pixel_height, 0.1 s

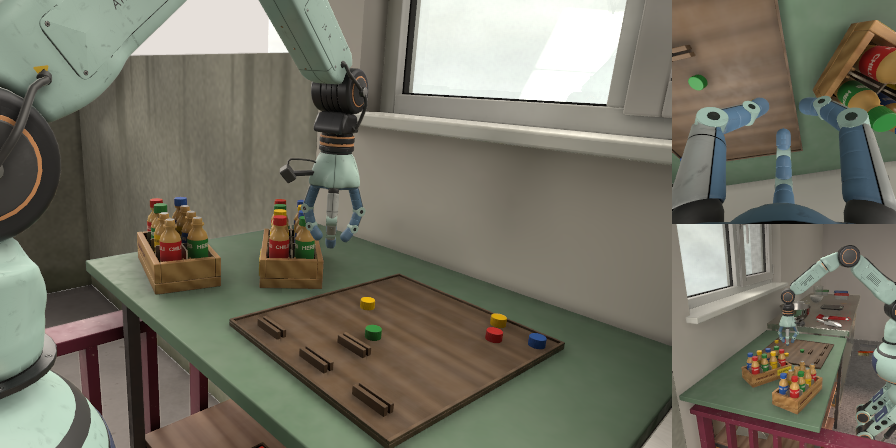R 6 252 865, 0 100 1, 2 -1 100, 39, tips 0 -27 147, 24 14 147, -24 13 147. Base. Camera 382, 1 26 97, 100 -6 0

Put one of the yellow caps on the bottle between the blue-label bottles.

R355251106499514499500i500500500m500500500 B500500500
